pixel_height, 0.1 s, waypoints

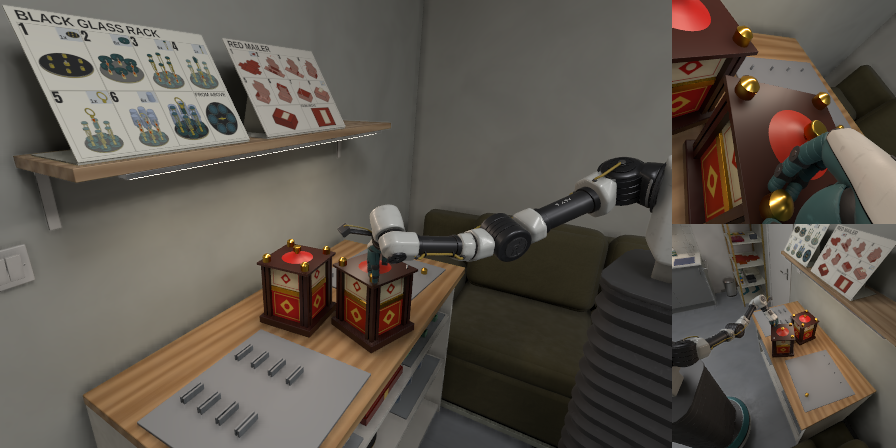R 110 485 949, 0 100 1, 3 -1 100, 20, tips 15 29 124, 25 64 126, 6 65 124, -10 42 56, -22 42 51. Base. Camera 724, 0 33 94, 100 0 0

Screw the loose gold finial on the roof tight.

R374275239500491500506t500497500i500503500m500503500r499500500l501499501 B500500500
